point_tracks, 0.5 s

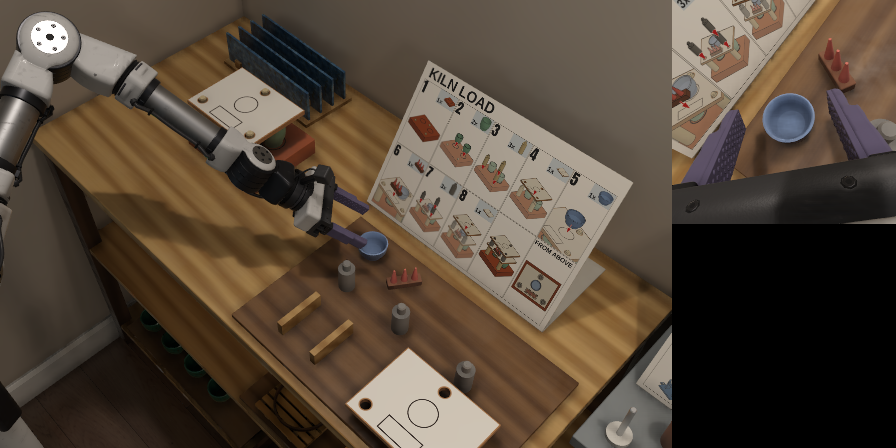R 42 1 1384, 81 42 40, -7 76 -64, 69. Base. Camera 1154, -1 -64 -77
0: (302.4, 194.1, 1.336)
1: (360.1, 204.8, 1.413)
2: (357.5, 243.0, 1.356)
base: (0.000, 0.000, 0.000)

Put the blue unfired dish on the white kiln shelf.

0: (314.3, 216.1, 1.368)
1: (368.1, 223.2, 1.448)
2: (369.9, 258.7, 1.395)
